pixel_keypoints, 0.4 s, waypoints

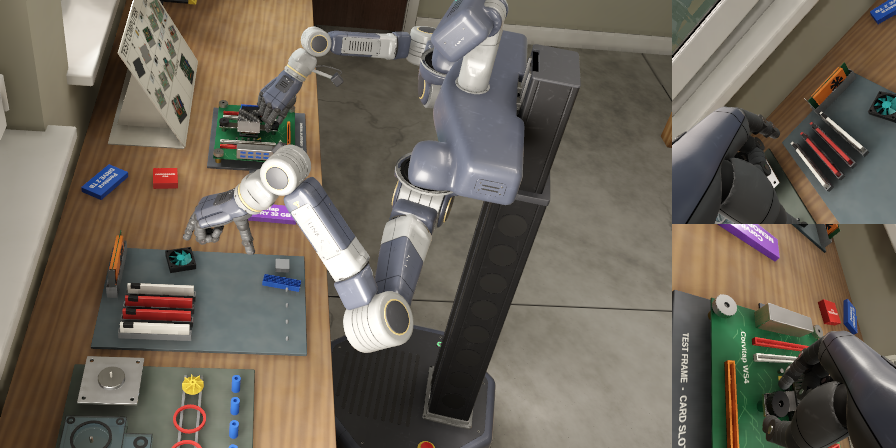R -159 -256 2135, -29 64 72, -55 51 -67, 17, tips 15 24 124, 15 69 125, 6 43 74, -10 40 66, -21 39 59. L -214 33 1507, -12 75 66, 98 21 -6, 72, tips 15 13 123, 15 -106 123, 6 -43 74, -10 -40 66, -21 -39 59. Base. Camera 1293, 11 -74 -66

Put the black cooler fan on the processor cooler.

R445286480442334484427348477t500484500i500518500m500500499r500500499l500500500 L384449500408533500357516500t500500500i500499500m500500500r500500500l501500499 B500500500
